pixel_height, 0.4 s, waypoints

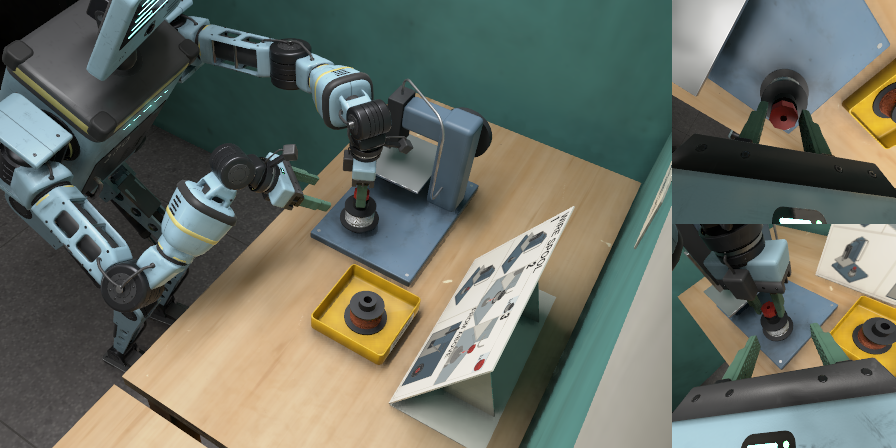R 5 979 985, 78 56 27, 32 0 -95, 70. L 102 1044 1051, 0 100 1, -8 1 -100, 44. Base. Camera 1164, 3 74 68, 100 -4 0

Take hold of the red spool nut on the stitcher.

R317191185500500500500 L361193120500393500500
